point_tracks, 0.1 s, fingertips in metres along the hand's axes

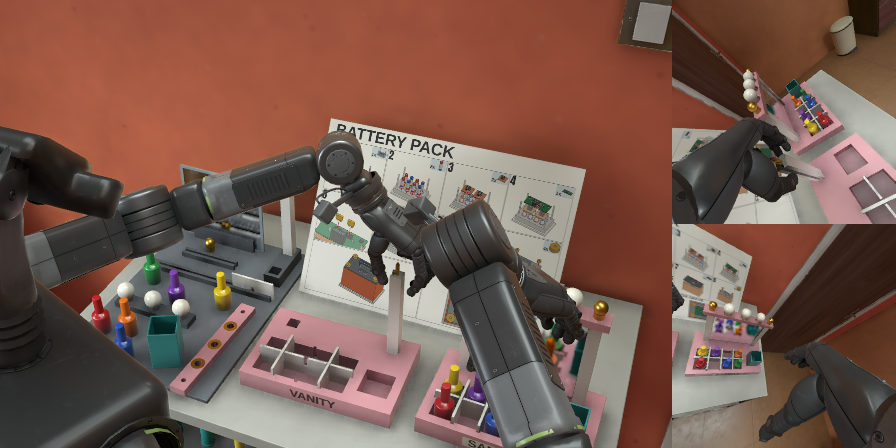R 207 137 984, 0 81 59, 85 -32 43, 96, tips 15 -12 123, 21 106 124, 4 106 125, -13 107 122, -28 104 102. L 98 90 1318, 1 80 60, -92 -22 31, 33, tips 15 -22 124, 23 -70 125, 5 -69 124, -10 -42 60, -22 -40 54. Camera 1039, -1 -80 -59
0: (526.8, 260.6, 0.913)
1: (474.6, 360.4, 0.960)
2: (550.3, 323.0, 1.009)
3 thumb: (0.015, -0.012, 0.123)
4 index: (0.021, 0.106, 0.124)
5 middle: (0.004, 0.106, 0.125)
6 ring: (-0.013, 0.107, 0.122)
7 little: (-0.028, 0.104, 0.102)
10: (400.8, 218.8, 1.246)
11: (381.8, 276.8, 1.326)
12: (413.9, 285.1, 1.310)
13 thumb: (0.015, -0.022, 0.124)
14 index: (0.023, -0.070, 0.125)
15 middle: (0.005, -0.069, 0.124)
16 ring: (-0.010, -0.042, 0.060)
17 little: (-0.022, -0.040, 0.054)

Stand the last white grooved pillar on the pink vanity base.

0: (526.6, 260.8, 0.914)
1: (474.6, 360.6, 0.960)
2: (550.2, 323.1, 1.009)
10: (401.3, 216.1, 1.244)
11: (381.8, 274.2, 1.324)
12: (414.8, 282.7, 1.307)
13 thumb: (0.015, -0.021, 0.124)
14 index: (0.023, -0.071, 0.125)
15 middle: (0.006, -0.071, 0.125)
16 ring: (-0.010, -0.040, 0.065)
17 little: (-0.021, -0.039, 0.059)
